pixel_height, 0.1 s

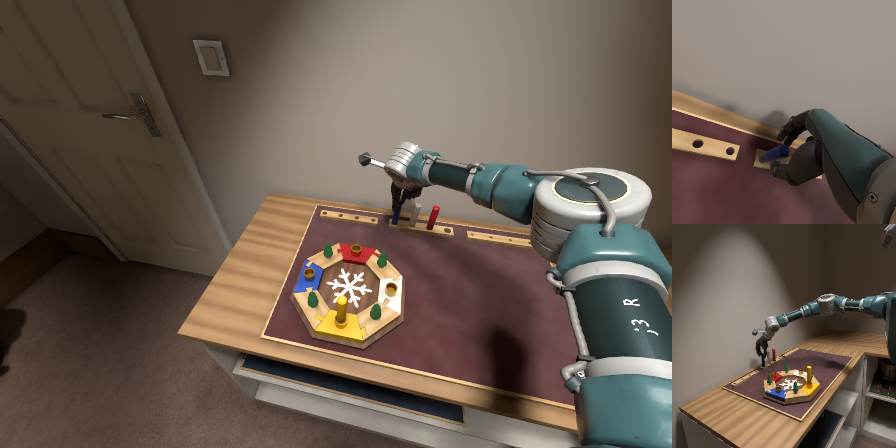R 184 501 602, -1 100 -1, 46 1 89, 32, tips 15 23 124, 24 71 125, 7 70 125, -10 40 66, -21 39 60. Base. Camera 607, 0 70 72, 100 0 0

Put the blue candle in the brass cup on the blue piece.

R397204100500500500493t500502500i500496500m500495500r500500500l500500500 B500500500
